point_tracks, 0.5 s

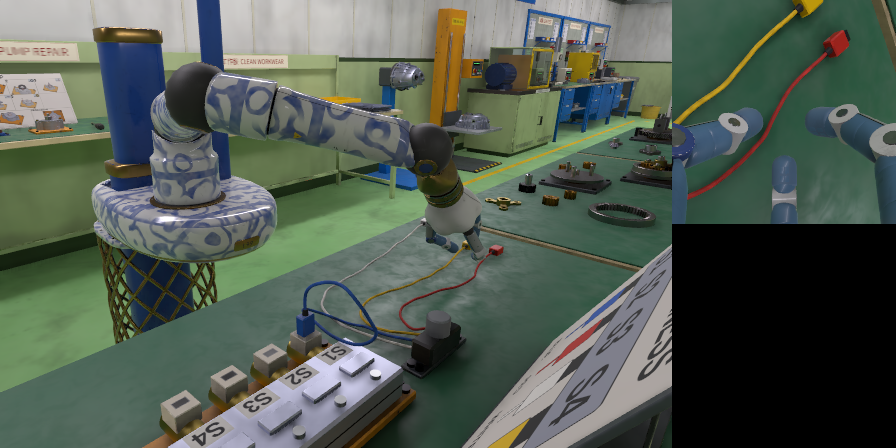R 235 37 832, 43 56 70, 90 -18 -41, 33, tips 0 -25 147, 22 12 147, -21 12 147. Base. Camera 376, 1 -94 -34
0: (448.9, 203.8, 0.748)
1: (451.4, 245.7, 0.843)
2: (481.4, 240.9, 0.821)
3: (0.000, -0.025, 0.147)
4: (0.022, 0.012, 0.147)
5: (-0.021, 0.012, 0.147)
base: (0.000, 0.000, 0.000)

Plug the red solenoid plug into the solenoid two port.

0: (449.1, 203.6, 0.749)
1: (451.6, 245.6, 0.844)
2: (481.5, 240.8, 0.822)
3: (0.000, -0.024, 0.147)
4: (0.021, 0.012, 0.146)
base: (-0.005, 0.087, -0.002)
